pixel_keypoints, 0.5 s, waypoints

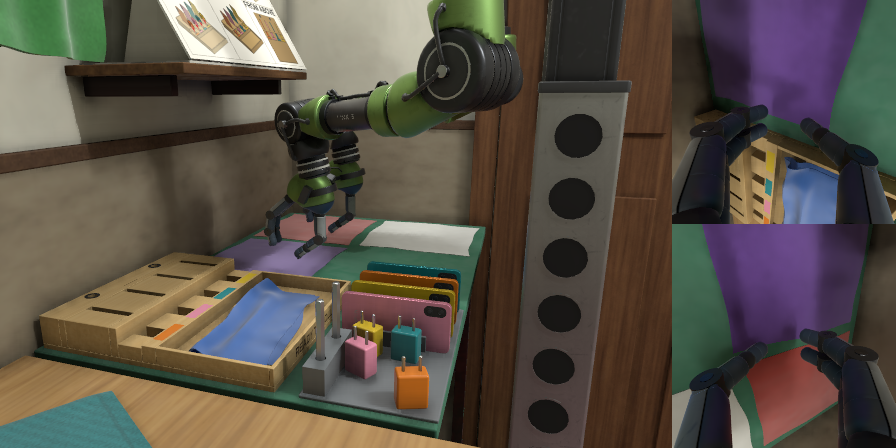R -30 -8 1170, -41 84 36, -86 -49 17, 35, tips 0 -27 146, 12 26 147, -12 26 147. L -92 38 993, -41 84 36, 86 49 -17, 36, tips 0 27 146, 12 -26 147, -12 -26 147. Base. Camera 350, -1 -97 -25

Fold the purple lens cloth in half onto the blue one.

R455444545468521529444518536t500500500i500500500m500500500 L413470554427560537405556542t500499500i500500500m500500500 B500500500
